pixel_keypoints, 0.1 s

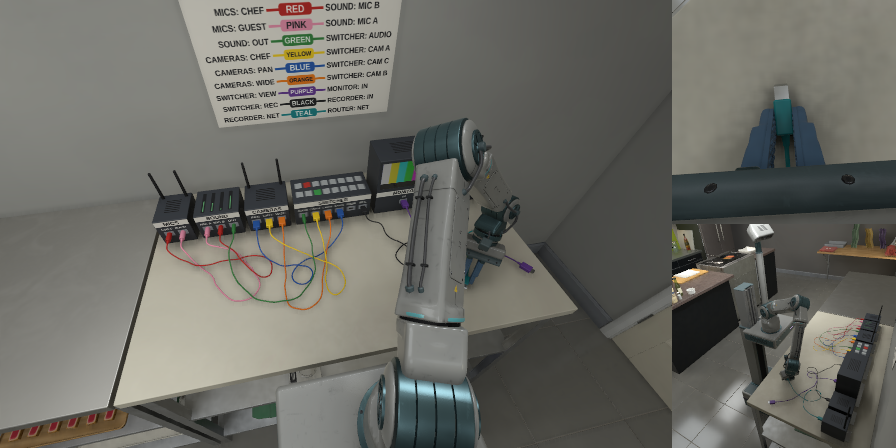R 374 153 837, -19 89 41, -89 -33 31, 14. Base. Camera 737, 0 -67 -74

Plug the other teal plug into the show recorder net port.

R646523497633580500626575495 B500500500
